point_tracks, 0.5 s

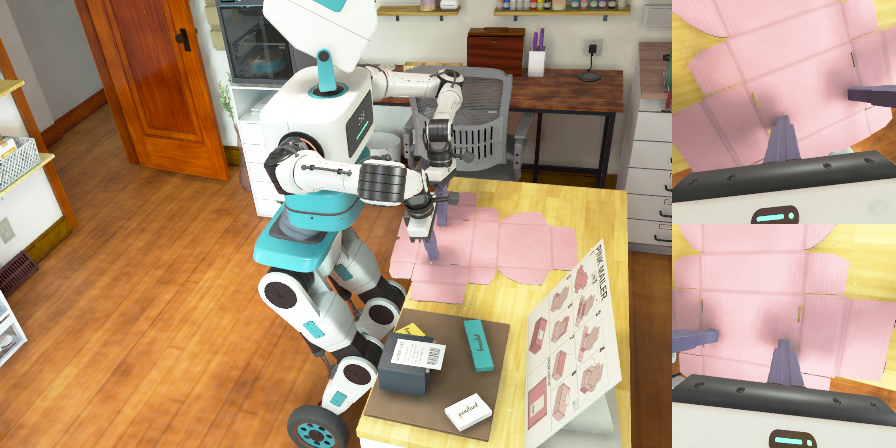R 255 79 1677, 29 68 67, -27 73 -62, 0. L 296 -8 1794, 9 93 37, -47 37 -80, 0. Base. Camera 1846, -11 -81 -57
0: (423.8, 222.1, 1.596)
1: (433.4, 250.5, 1.683)
2: (432.0, 256.3, 1.671)
10: (439.8, 179.4, 1.750)
11: (439.8, 221.6, 1.786)
12: (442.2, 219.0, 1.802)
base: (0.000, 0.000, 0.000)

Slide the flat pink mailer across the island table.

0: (414.3, 215.6, 1.599)
1: (423.3, 244.8, 1.686)
2: (421.8, 250.5, 1.673)
10: (448.5, 174.2, 1.750)
11: (444.2, 219.3, 1.764)
12: (449.9, 212.7, 1.815)
